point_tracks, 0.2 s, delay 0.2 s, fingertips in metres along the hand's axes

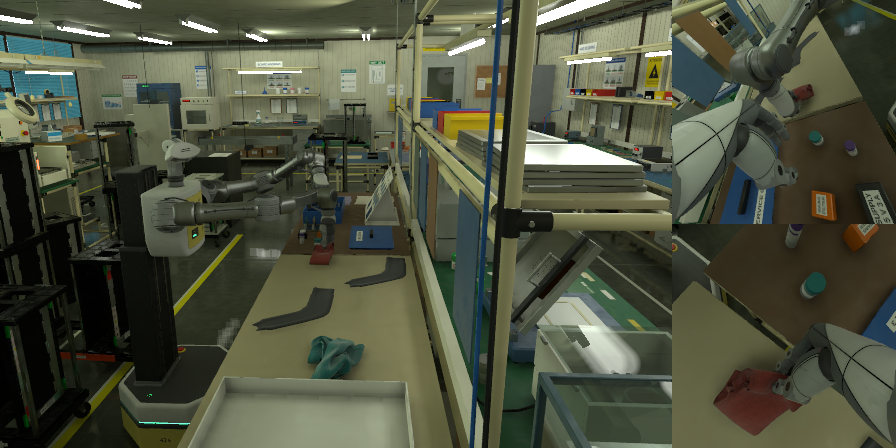R -50 107 2270, 0 87 -49, 3 49 87, 3, tips 16 34 135, 25 53 135, 4 55 137, -11 52 132. L -80 -100 2477, 1 96 27, -32 -25 91, 44, tips 14 -21 134, 25 -81 135, 6 -81 135, -11 -82 131. Base. Camera 1560, -1 -96 -27
0: (324.2, 223.5, 2.329)
1: (323.8, 245.5, 2.260)
2: (324.0, 247.9, 2.280)
3 thumb: (0.016, 0.034, 0.135)
4 index: (0.025, 0.053, 0.135)
5 middle: (0.004, 0.055, 0.137)
6 ring: (-0.011, 0.052, 0.132)
10: (318.2, 178.6, 2.445)
11: (316.9, 201.4, 2.506)
12: (320.7, 204.1, 2.447)
13 thumb: (0.014, -0.021, 0.134)
14 index: (0.025, -0.081, 0.135)
15 middle: (0.006, -0.081, 0.135)
16 ring: (-0.011, -0.082, 0.131)
base: (0.000, 0.000, 0.000)

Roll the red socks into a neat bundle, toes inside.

0: (324.2, 221.6, 2.325)
1: (323.5, 242.4, 2.243)
2: (324.1, 248.1, 2.298)
3 thumb: (0.013, 0.019, 0.134)
4 index: (0.025, 0.083, 0.135)
5 middle: (0.006, 0.078, 0.136)
6 ring: (-0.011, 0.084, 0.133)
10: (318.2, 178.6, 2.445)
11: (316.8, 201.4, 2.506)
12: (320.7, 204.1, 2.447)
13 thumb: (0.013, -0.020, 0.134)
16 ring: (-0.011, -0.082, 0.132)
